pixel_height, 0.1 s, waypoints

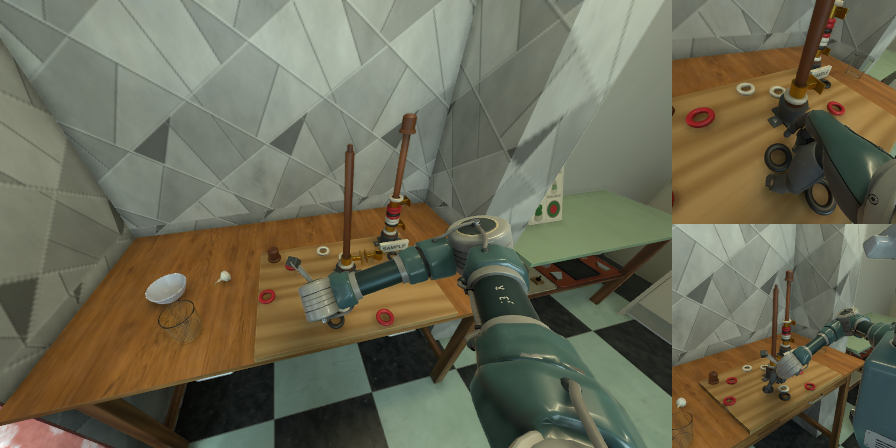R -38 557 425, -32 90 30, 68 0 73, 44, tips 15 6 124, 15 87 125, 7 44 74, -10 40 66, -21 39 60. Base. Head -25 35. Camera 609, 0 58 81, 100 0 0

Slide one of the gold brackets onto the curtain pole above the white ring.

R340280102500499500490t500509500i501491500m500500499r500501500l500500499 B500500500 E503501
